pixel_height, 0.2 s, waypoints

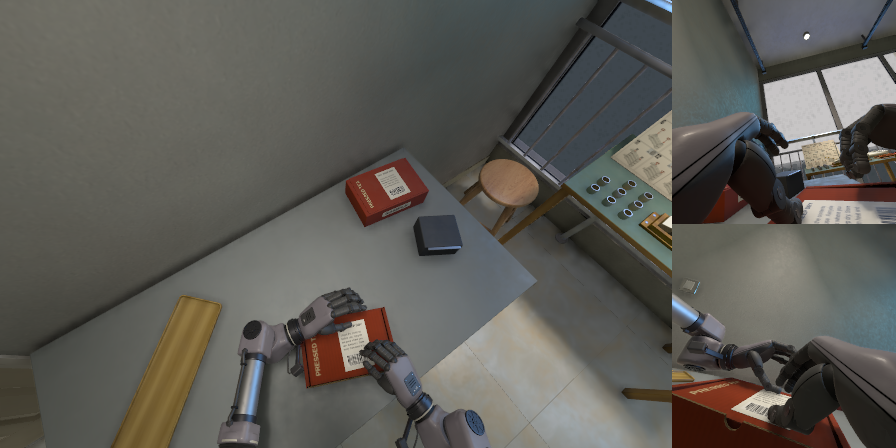R 77 798 33, -66 57 48, -13 -72 68, 25, tips 15 24 125, 22 64 125, 5 65 125, -12 65 121, -32 66 109. L 47 779 130, 88 45 16, -32 81 -49, 67, tips 11 -7 123, 24 -89 126, 5 -90 126, -15 -89 122, -37 -88 110. Base. Head 0 63. Camera 904, 0 89 45, 100 0 0

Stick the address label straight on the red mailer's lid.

R369359125497498501541t496467497i501511500m500511500r499511500l498510500 L347316141498498501511t494511498i500500500m500500500r500500500l500499500 B500500500
